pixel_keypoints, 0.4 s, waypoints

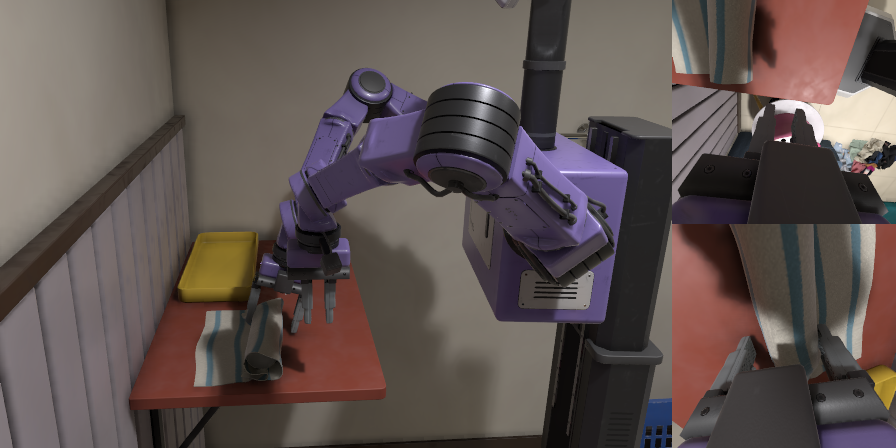R -122 184 1176, -27 92 28, -96 -24 -13, 78. L -28 143 983, -1 92 39, 100 -1 5, 23. Base. Camera 1356, 1 -95 -31

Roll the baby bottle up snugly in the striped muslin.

R443515486462609483410600486 L425538551441634548415634548
